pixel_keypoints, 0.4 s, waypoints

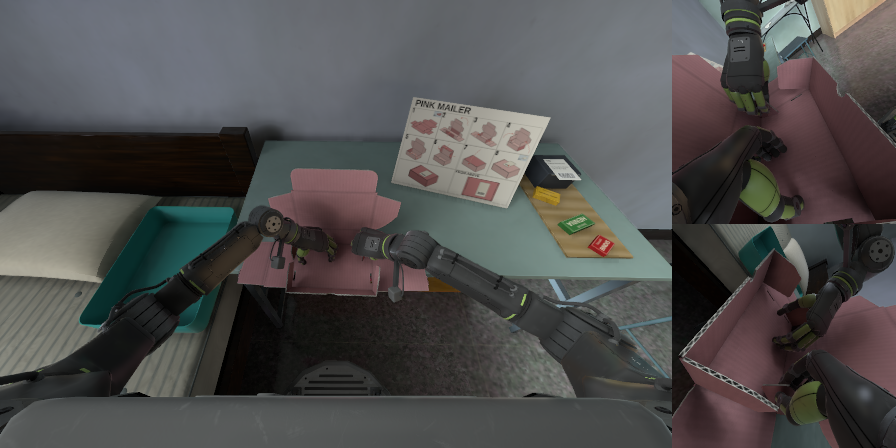R 90 81 706, 13 19 97, -96 -23 18, 0, tips 17 45 121, 20 57 125, 5 56 124, -12 55 121, -28 55 109. L -57 106 720, 0 60 80, -98 14 -10, 65, tips 16 -8 124, 21 -87 125, 4 -88 125, -13 -90 122, -27 -89 109. Base. Head 0 53. Camera 1433, 0 -61 -79

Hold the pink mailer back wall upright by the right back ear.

R529536510533543508526540508t503528483i500476488m500493497r500497499l500501500 L476522514464559511495551512t499501500i500499500m500500500r500500500l499497499 B500500500
